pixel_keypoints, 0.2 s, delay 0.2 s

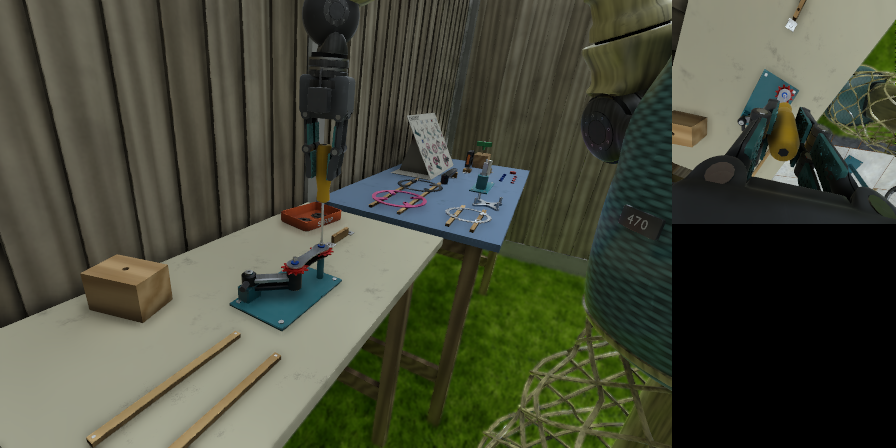R -21 -102 604, -6 92 38, 95 16 -25, 24. Camera 369, 6 -92 -38

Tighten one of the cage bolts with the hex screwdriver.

R491300497483408485493409508
